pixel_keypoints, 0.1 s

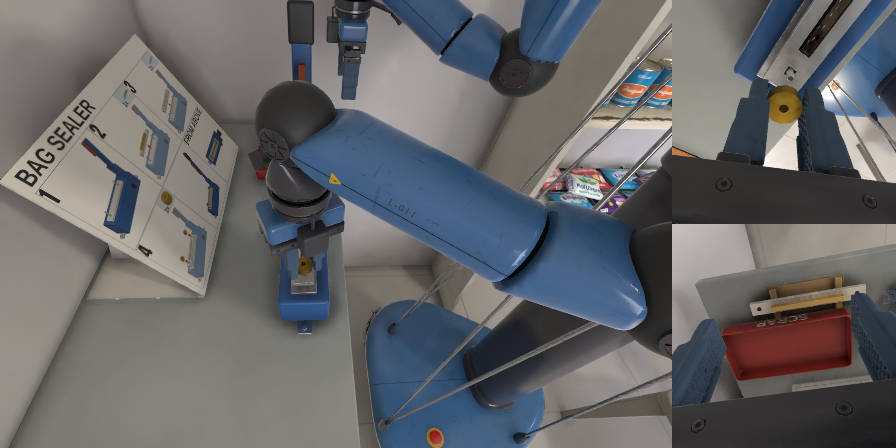R 22 -301 681, -6 65 76, 6 76 -65, 94. L -47 56 463, -5 65 76, 89 -31 33, 25. Base. Camera 518, 5 -65 -76

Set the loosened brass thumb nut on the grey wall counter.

R515189500 L464484479474569470459570496 B500500500
